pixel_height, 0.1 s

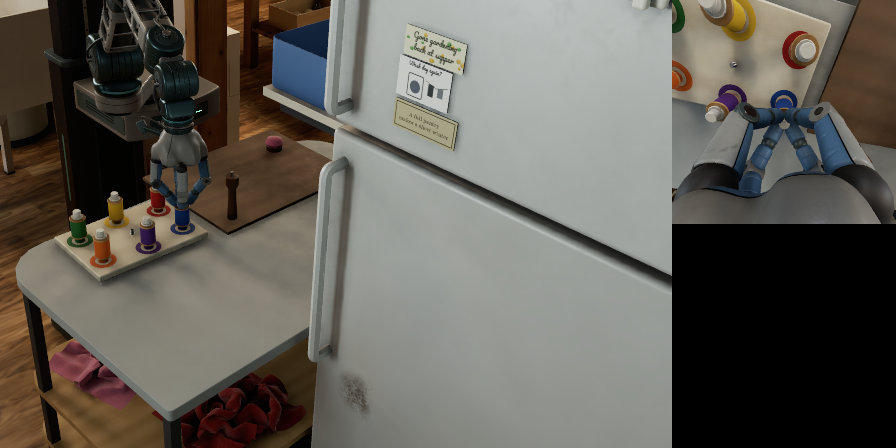R -261 897 1471, 0 100 0, 97 0 24, 10, tips 0 -13 157, 14 0 157, 0 16 157, -15 0 157. Camera 988, 4 54 84, 100 -7 0

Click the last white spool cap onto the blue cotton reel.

R180200082500500500490t500505498i490502495m499489495r510502495
